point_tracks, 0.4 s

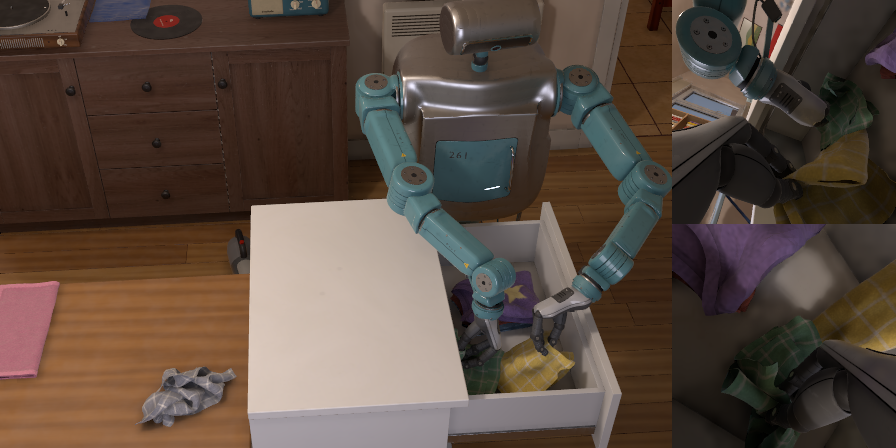R 267 289 1995, -67 65 34, 74 58 35, 0, tips 14 36 126, 21 49 125, 3 49 126. L 432 256 1920, -13 95 27, 95 5 30, 0, tips 15 -37 126, 21 -50 126, 4 -49 125. Base. Camera 1600, -2 -76 -65
0: (499.5, 322.6, 1.954)
1: (455.4, 354.5, 1.991)
2: (461.9, 359.4, 1.998)
3: (0.014, 0.036, 0.126)
4: (0.021, 0.049, 0.125)
5: (0.003, 0.049, 0.126)
10: (554.1, 292.1, 1.888)
11: (547.1, 346.1, 1.923)
12: (538.6, 346.1, 1.917)
13: (0.015, -0.037, 0.126)
14: (0.021, -0.050, 0.126)
15: (0.004, -0.049, 0.125)
base: (0.000, 0.000, 0.000)

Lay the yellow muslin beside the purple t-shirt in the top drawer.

0: (499.4, 322.6, 1.953)
1: (450.7, 350.9, 1.986)
2: (466.5, 362.9, 2.003)
3: (0.015, 0.023, 0.124)
4: (0.021, 0.071, 0.126)
5: (0.004, 0.073, 0.127)
10: (554.1, 292.2, 1.888)
11: (547.1, 346.2, 1.923)
12: (538.5, 346.2, 1.917)
13: (0.016, -0.050, 0.122)
14: (0.020, -0.042, 0.123)
15: (0.004, -0.046, 0.124)
